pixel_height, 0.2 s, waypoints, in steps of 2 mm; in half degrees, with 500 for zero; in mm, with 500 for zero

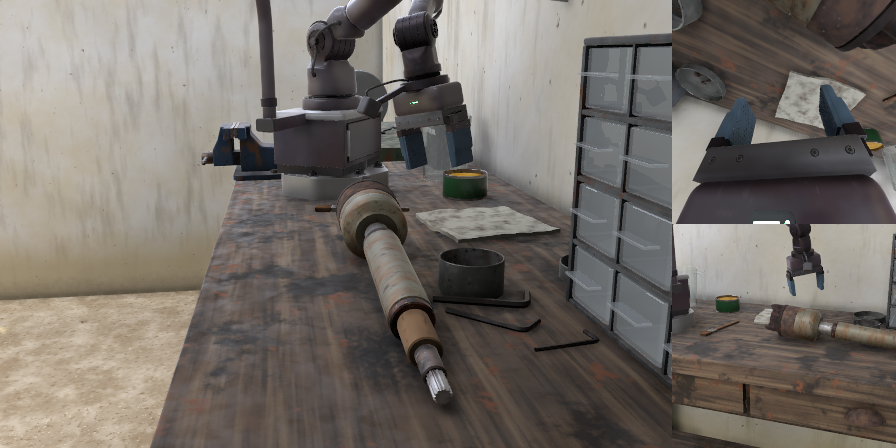R 146 152 967, 18 98 -5, -62 16 77, 80. Camera 1169, -1 25 97, 100 2 0

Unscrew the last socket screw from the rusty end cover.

R414152511502467505500
